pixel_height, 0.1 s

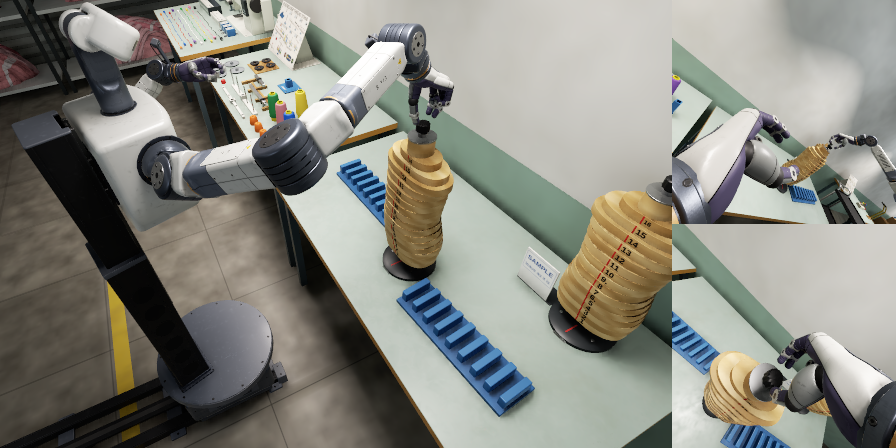R 180 481 863, 0 100 0, 78 0 63, 38, tips 15 20 124, 24 73 125, 6 73 125, -10 40 66, -21 39 59. L -428 522 1279, 65 -1 -76, -76 8 -65, 44, tips 15 -17 125, 23 -76 126, 6 -77 125, -10 -40 66, -21 -39 59. Base. Camera 998, -4 69 72, 100 6 0

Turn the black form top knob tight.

R423116512500505500499t500501500i501501500m500500500r500500499l500500499 L211071476500500500501t500500500i500500500m500500500r500500500l501500499 B500500500
